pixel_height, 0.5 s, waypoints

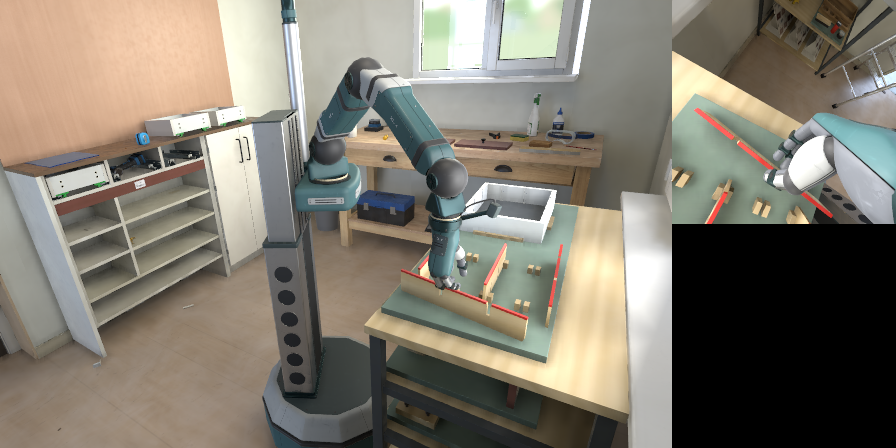R 234 468 744, 44 80 41, -58 60 -55, 12, tips 19 28 125, 21 59 126, 5 51 122. Base. Camera 588, -3 40 92, 100 6 0

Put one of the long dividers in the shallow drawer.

R456278119500498500488t524513497i500506500m500475475 B500500500
